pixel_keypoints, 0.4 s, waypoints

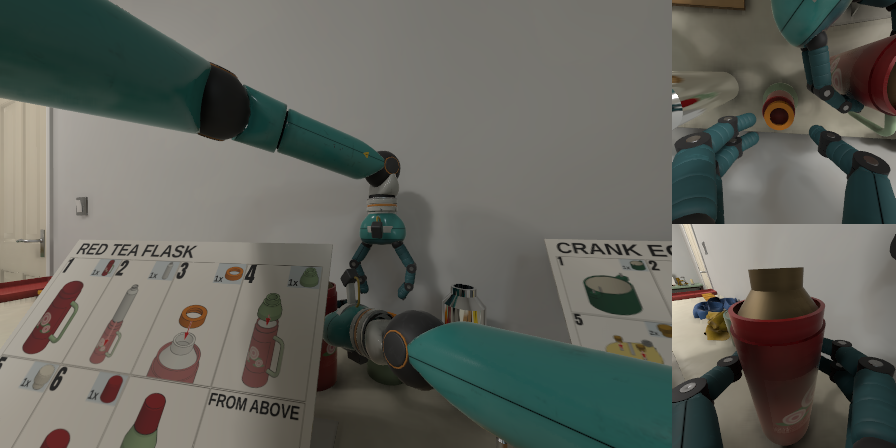R -33 174 431, -50 20 84, 86 -1 52, 70, tips 0 -47 145, 12 40 146, -12 40 146. L 92 126 450, 1 100 0, -93 1 36, 57, tips 0 37 146, 12 -38 146, -12 -36 147. Base. Head 41 0. Camera 291, 0 -100 0

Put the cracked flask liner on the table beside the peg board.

R518654500464642510499630492t500531496i500476495m500475494 L511452479494543476528545481t500498500i500504500m500502499 B500500500 E500500
